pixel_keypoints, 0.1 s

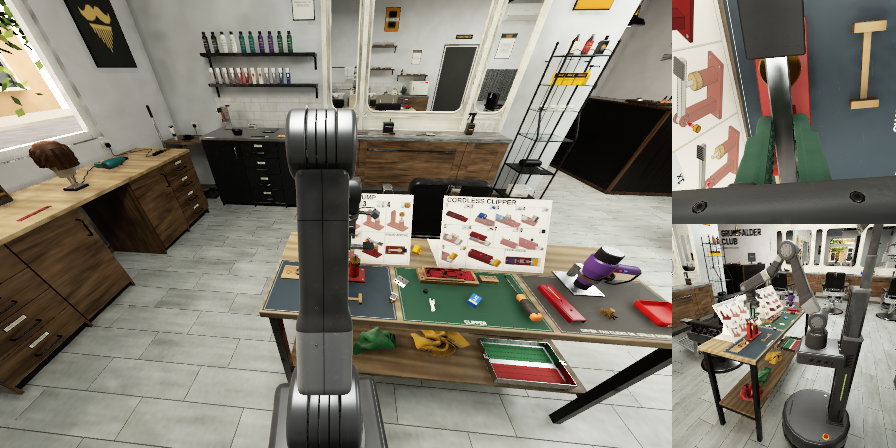R 44 77 827, 0 82 57, -9 57 -82, 14. Base. Camera 1551, 0 -82 -57

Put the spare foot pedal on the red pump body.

R512489502511527496511532510 B500500500
